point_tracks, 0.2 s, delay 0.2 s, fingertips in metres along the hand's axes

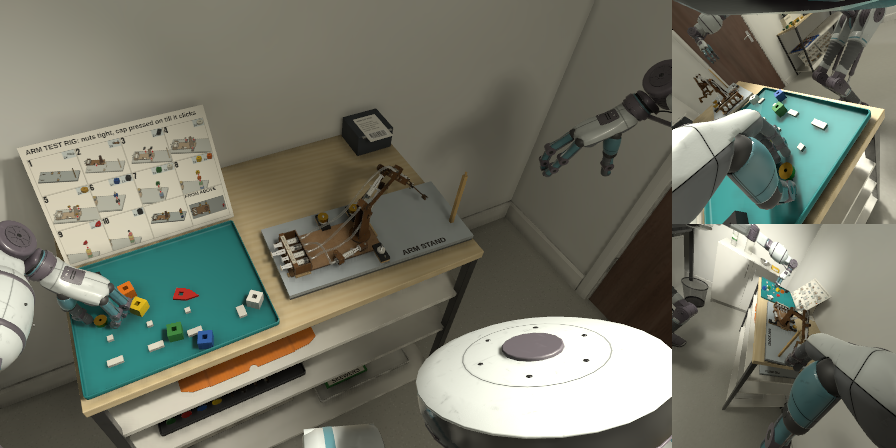R 576 -131 1209, -4 67 75, -100 -2 -4, 119, tips 21 -14 152, 30 130 154, 6 130 155. L -519 207 1118, -3 66 75, -100 1 -5, 40, tips 21 -28 153, 33 -88 154, 9 -88 154. Base. Camera 1015, 4 -67 -75
0: (597.7, 127.8, 1.120)
1: (604.6, 169.1, 1.212)
2: (547.5, 167.5, 1.207)
3 thumb: (0.021, -0.014, 0.152)
4 index: (0.030, 0.130, 0.154)
5 middle: (0.006, 0.130, 0.155)
10: (81.4, 285.8, 1.029)
11: (86.1, 317.1, 1.117)
12: (113.7, 316.5, 1.120)
13 thumb: (0.021, -0.028, 0.153)
14 index: (0.033, -0.088, 0.154)
15 middle: (0.009, -0.088, 0.154)
base: (0.000, 0.000, 0.000)

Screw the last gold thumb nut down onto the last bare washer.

0: (597.8, 127.7, 1.119)
1: (604.6, 169.0, 1.212)
2: (547.5, 167.4, 1.206)
10: (81.3, 285.9, 1.028)
11: (88.4, 317.1, 1.117)
12: (111.4, 316.6, 1.120)
13 thumb: (0.021, -0.033, 0.153)
14 index: (0.033, -0.083, 0.154)
15 middle: (0.009, -0.083, 0.154)
